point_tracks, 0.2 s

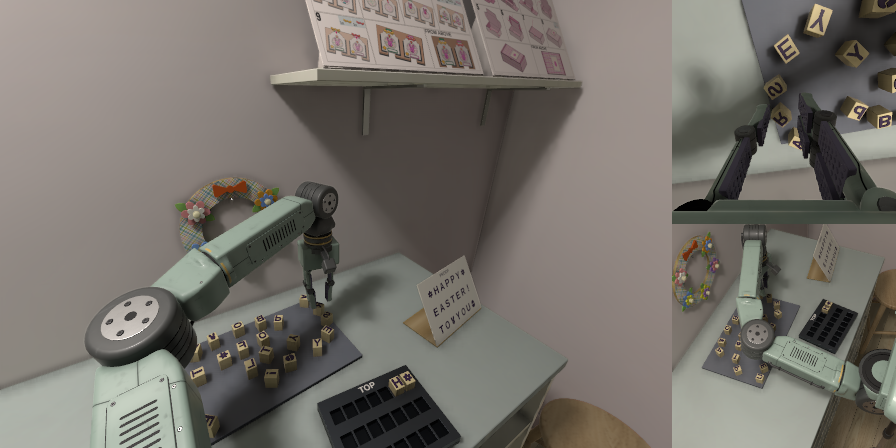R -39 173 690, 0 91 41, -93 15 -33, 31. Base. Camera 532, 0 -91 -41
0: (317.4, 251.3, 0.641)
1: (328.6, 291.9, 0.698)
2: (308.9, 296.7, 0.681)
base: (0.000, 0.000, 0.000)

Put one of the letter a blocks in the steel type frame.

0: (305.9, 246.3, 0.678)
1: (317.9, 287.0, 0.729)
2: (298.1, 287.6, 0.727)
